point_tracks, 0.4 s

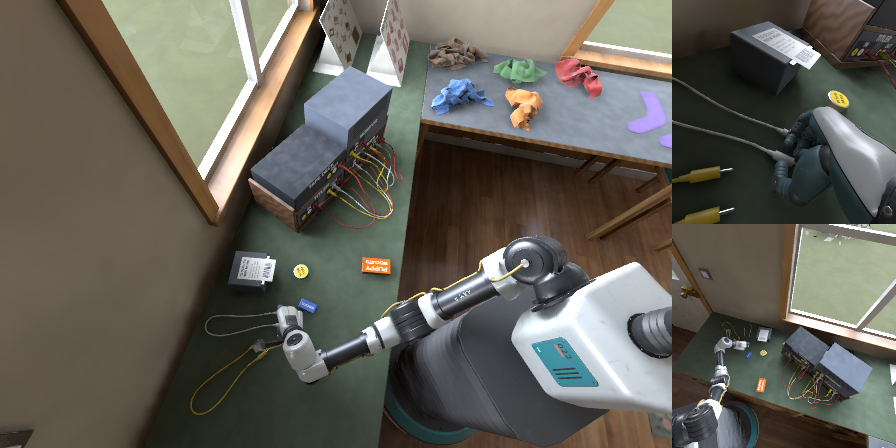R -185 328 1007, -34 47 81, -10 -88 47, 9, tips 18 30 106, 18 64 107, 6 43 74, -10 40 66, -22 39 59. Base. Camera 1054, 3 -48 -88
0: (286.0, 315.0, 0.909)
1: (278.3, 328.1, 1.000)
2: (278.2, 319.0, 1.014)
3: (0.018, 0.030, 0.106)
4: (0.018, 0.064, 0.107)
5: (0.006, 0.043, 0.074)
6: (-0.010, 0.040, 0.066)
7: (-0.022, 0.039, 0.059)
base: (0.000, 0.000, 0.000)

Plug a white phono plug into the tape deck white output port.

0: (286.7, 315.9, 0.921)
1: (279.0, 328.9, 1.011)
2: (278.9, 319.7, 1.025)
3: (0.018, 0.029, 0.106)
4: (0.018, 0.065, 0.107)
7: (-0.021, 0.039, 0.060)
